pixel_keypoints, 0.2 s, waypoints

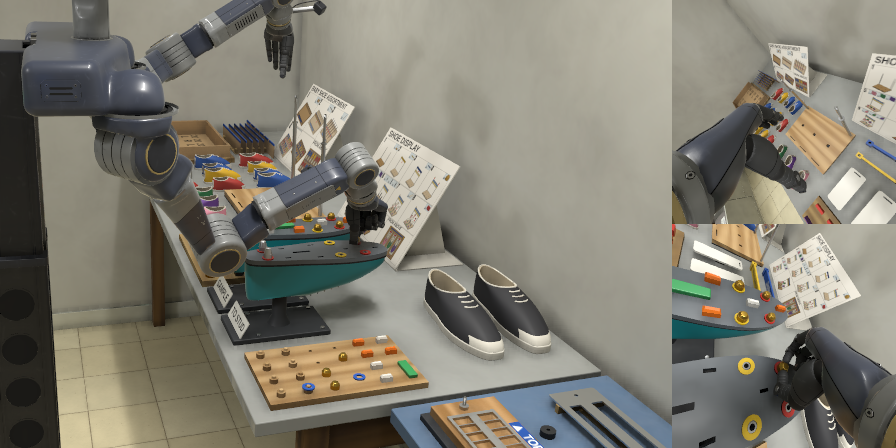R 45 39 1691, -4 93 38, 26 -35 90, 4, tips 17 33 106, 19 60 108, 6 43 66, -9 40 59, -21 40 53. L -134 -399 2076, -6 94 33, -1 33 -94, 96, tips 15 12 123, 21 -106 124, 4 -106 125, -13 -107 122, -28 -104 102. Base. Camera 753, 6 -94 -33

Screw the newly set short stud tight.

R522447501517529503522526497t502508496i502491496m500500498r500501499l500501499 L450199500446275500449265500 B500500500
